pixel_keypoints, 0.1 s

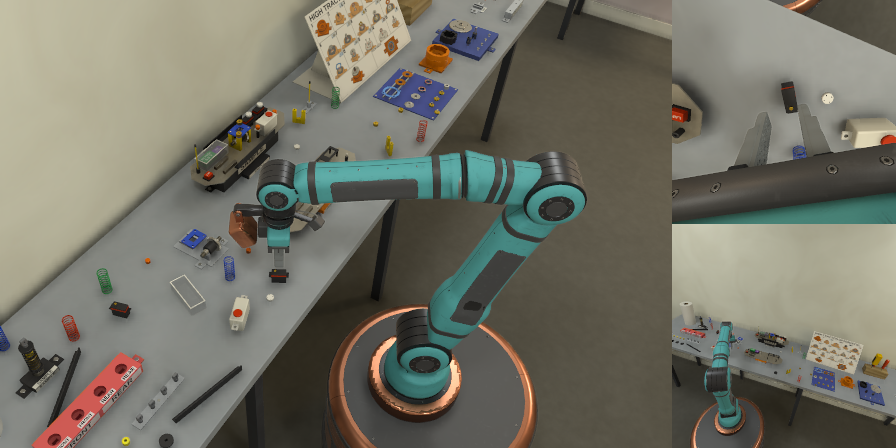R -130 72 1550, -6 68 73, 4 74 -68, 31. Camera 2125, 6 -68 -73

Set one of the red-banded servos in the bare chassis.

R442505507443546506441571506
